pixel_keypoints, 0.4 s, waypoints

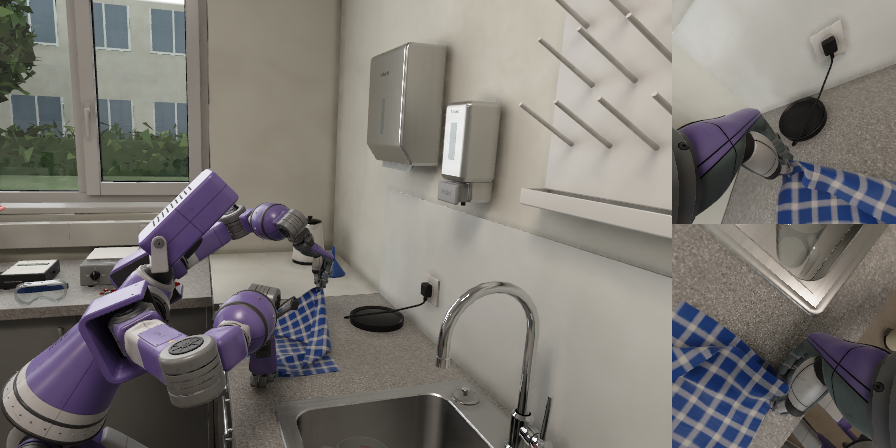R -184 357 1168, -26 48 83, 18 87 -45, 35, tips 15 21 125, 21 72 125, 4 71 125, -12 73 121. L -44 184 1437, -3 98 19, -76 10 -65, 0, tips 14 -38 125, 20 -51 126, 4 -51 125, -12 -47 122. Camera 1524, 4 -98 -19

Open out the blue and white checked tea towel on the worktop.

R432687513424687513427724510t499499500i500500500m501501501r500500500 L486531500482588500487586500t504475490i499515494m500506497r500499500
